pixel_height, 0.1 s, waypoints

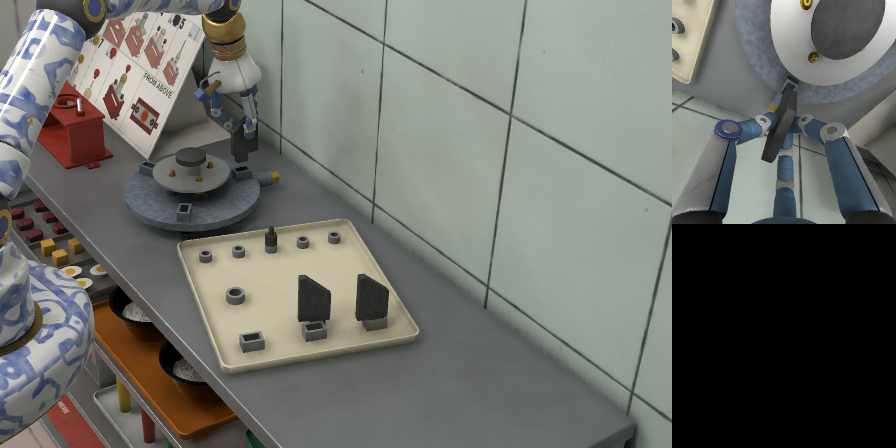R -127 906 1774, 16 98 9, -48 0 88, 7, tips 0 -16 147, 7 6 144, -6 6 144. Base. Camera 1040, 2 53 85, 100 -4 0

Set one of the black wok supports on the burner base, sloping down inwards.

R244129129500501500499t500527483i495482492m504482492 B500500500
